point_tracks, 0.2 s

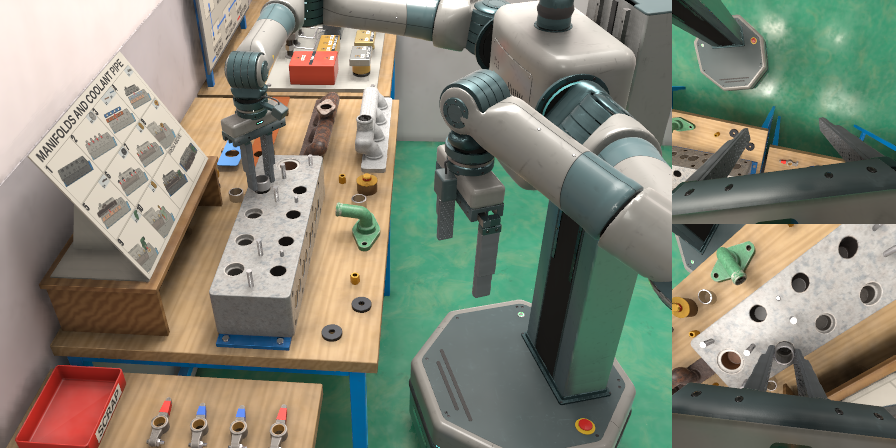R -163 -96 1531, 4 79 61, -76 42 -50, 35. L 189 52 1051, 5 80 60, 25 57 -78, 128. Base. Camera 970, -4 -80 -60
0: (253.8, 130.8, 1.458)
1: (270.2, 174.0, 1.544)
2: (249.8, 183.8, 1.517)
10: (466.6, 191.3, 0.979)
11: (481.8, 289.4, 0.993)
12: (442.9, 229.0, 1.109)
base: (0.000, 0.000, 0.000)

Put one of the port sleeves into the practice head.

0: (253.9, 133.3, 1.462)
1: (268.4, 177.2, 1.546)
2: (251.8, 185.2, 1.523)
10: (466.5, 191.2, 0.980)
11: (481.7, 289.2, 0.994)
12: (442.8, 228.9, 1.109)
